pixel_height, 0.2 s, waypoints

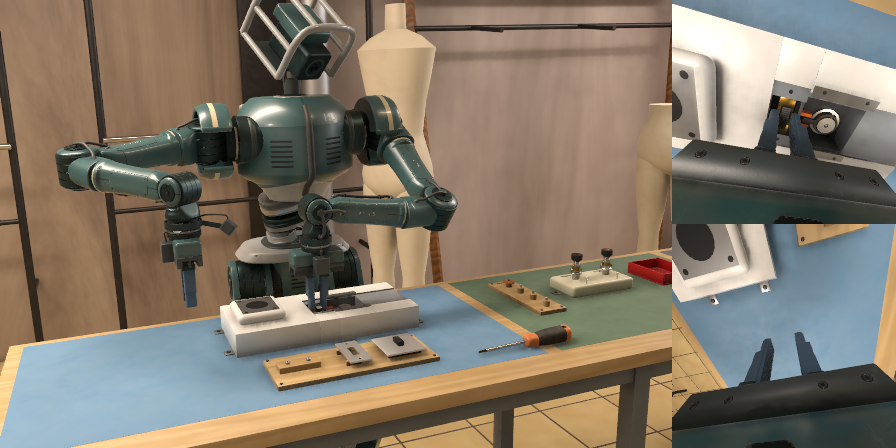R -292 418 1216, 1 100 -1, 33 -1 -94, 31. L -57 499 1387, -1 100 1, 94 1 35, 16. Base. Camera 556, -1 23 97, 100 3 0

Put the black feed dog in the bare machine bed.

L316302057500500500509 B500500500
